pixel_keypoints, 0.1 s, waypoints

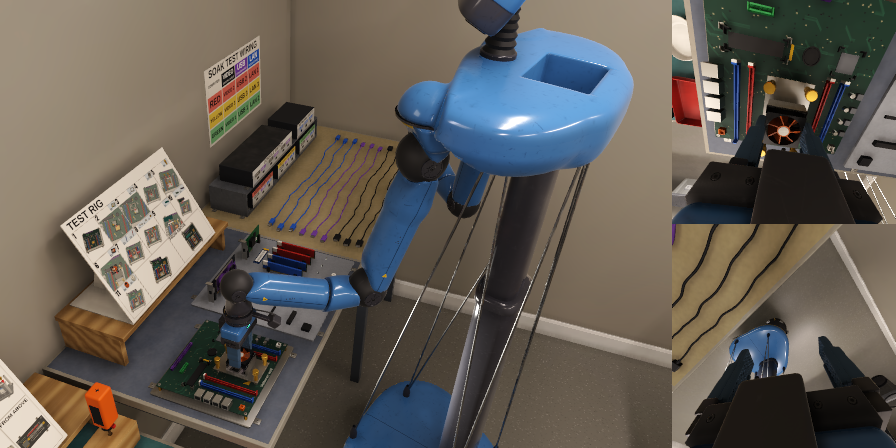R 270 -129 2080, -5 82 58, 77 -33 55, 94. L -236 321 1438, -6 81 58, 33 -53 78, 49. Base. Camera 1178, 5 -82 -58

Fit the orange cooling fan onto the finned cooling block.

R578401500 L402640501412677502397709499 B500500500
